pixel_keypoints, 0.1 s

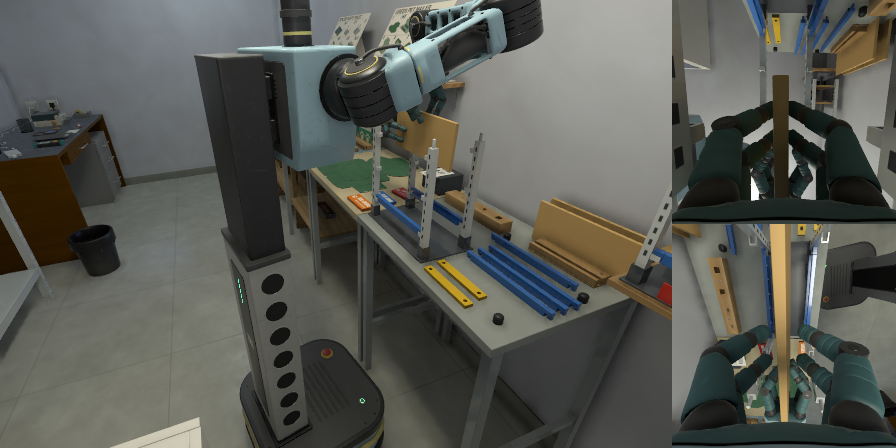R 244 -300 982, 9 87 49, -93 25 -27, 28, tips 19 -22 130, 19 22 131, -19 22 131, -19 -22 131. L 214 -278 1090, 33 71 -62, 94 -18 30, 3, tips 19 8 130, 19 -11 130, -19 -10 130, -19 9 131. Base. Camera 1350, -3 -88 -47

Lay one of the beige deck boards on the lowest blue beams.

R589256486597324488579330486t500500499i500500500m500500500r500500500 L552334500570364498566364501t500469478i500543463m500543460r500457461 B500500500
